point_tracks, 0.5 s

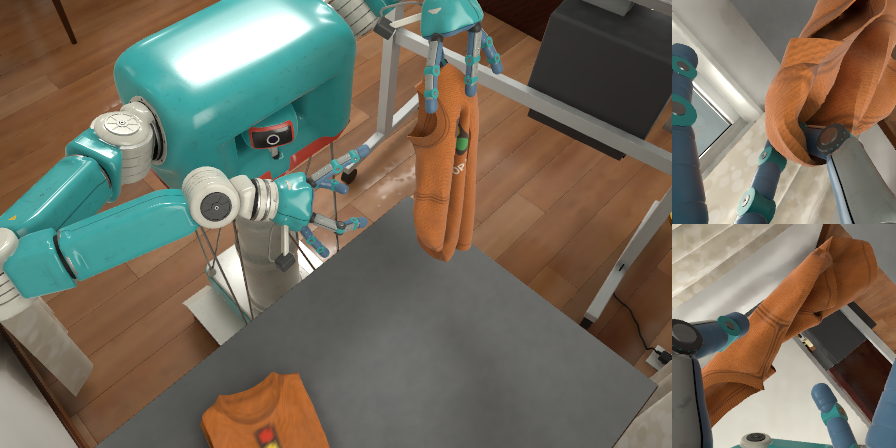R 21 -29 890, 89 4 45, -33 -63 71, 66, tips 0 -40 123, 96 0 109, 0 39 123, -96 0 108. L 179 -190 811, 30 88 37, -64 -11 76, 0, tips 0 8 124, 76 0 122, 0 -4 127, -76 0 122. Base. Camera 1841, 0 -59 -81
0: (274.5, 199.8, 0.837)
1: (359.2, 221.9, 0.860)
2: (339.8, 187.5, 0.921)
3: (0.000, -0.040, 0.123)
4: (0.096, 0.000, 0.109)
5: (0.000, 0.039, 0.123)
6: (-0.096, 0.000, 0.108)
10: (444.7, -4.4, 0.766)
11: (459.1, 85.2, 0.819)
12: (470.8, 84.2, 0.803)
13: (0.000, 0.008, 0.124)
14: (0.076, 0.000, 0.122)
15: (0.000, -0.004, 0.127)
16: (-0.076, 0.000, 0.122)
base: (0.000, 0.000, 0.000)

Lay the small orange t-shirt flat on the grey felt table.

0: (293.8, 178.0, 0.882)
1: (374.0, 207.0, 0.881)
2: (365.2, 172.8, 0.945)
3: (0.000, -0.039, 0.123)
4: (0.095, 0.000, 0.109)
5: (0.000, 0.040, 0.123)
10: (444.9, -4.3, 0.766)
11: (459.2, 85.3, 0.818)
12: (471.0, 84.3, 0.803)
13: (0.000, -0.026, 0.094)
15: (0.000, 0.047, 0.072)
16: (-0.076, 0.000, 0.121)
